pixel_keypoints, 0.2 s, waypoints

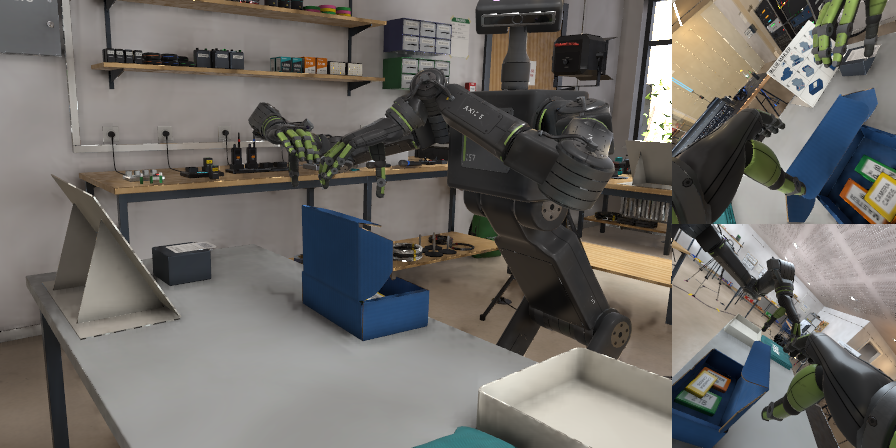R -70 -118 1234, 23 92 -32, 42 -39 -82, 93, tips 15 -7 124, 21 101 126, 4 100 125, -13 102 121, -27 97 106. L 32 -71 1058, -19 96 19, 98 17 9, 90, tips 15 6 124, 21 -99 126, 4 -100 126, -13 -100 122, -28 -99 105. Base. Camera 1202, 1 -98 -20

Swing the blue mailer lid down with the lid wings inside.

R456348500457436502478398498t500500500i500500500m500500500r500500500l499503498 L530342487547447483487428499t500499500i500500500m500500500r500501500l500499500 B500500500
